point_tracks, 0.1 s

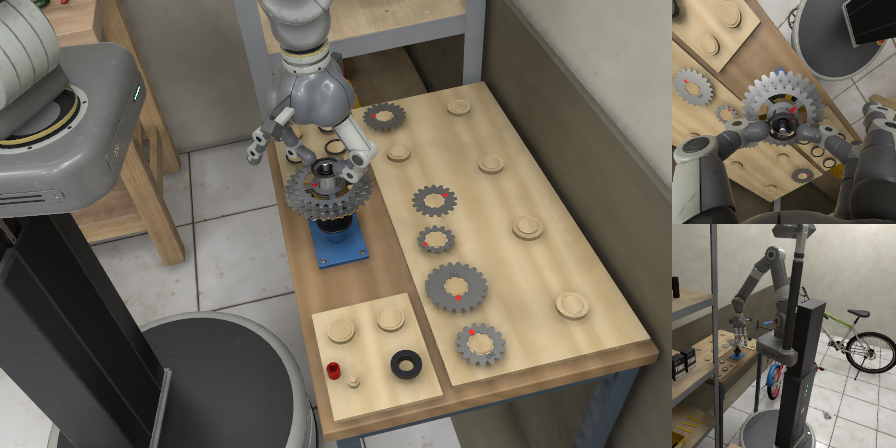R -16 -82 918, 11 68 73, -83 -34 44, 33, tips 0 -30 158, 30 108 170, 0 26 160, -30 108 170. Base. Camera 1567, -11 -68 -73
0: (312.2, 97.7, 0.831)
1: (339.0, 171.5, 0.907)
2: (308.8, 160.6, 0.930)
3: (0.000, -0.030, 0.158)
4: (0.030, 0.108, 0.170)
5: (0.000, 0.026, 0.160)
6: (-0.030, 0.108, 0.170)
base: (0.000, 0.000, 0.000)

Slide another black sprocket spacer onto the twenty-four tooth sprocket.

0: (312.5, 99.6, 0.834)
1: (335.0, 171.5, 0.912)
2: (313.3, 163.6, 0.929)
3: (0.000, -0.028, 0.157)
5: (0.000, 0.022, 0.158)
6: (-0.030, 0.109, 0.169)
